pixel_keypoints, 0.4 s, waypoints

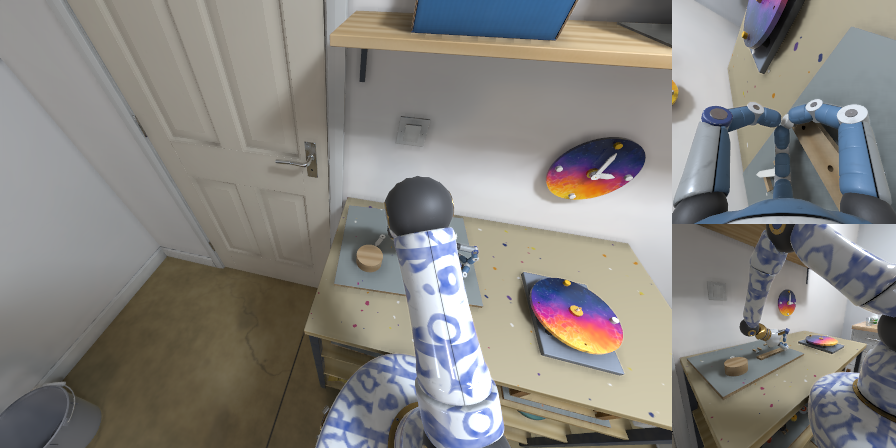R 395 120 753, 87 42 25, -47 54 70, 12, tips 0 -13 131, 14 6 132, -14 5 132. Base. Camera 685, 0 -67 -74

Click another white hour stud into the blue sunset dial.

R599538510632559517627563505t500499500i494499497m506499497 B500500501
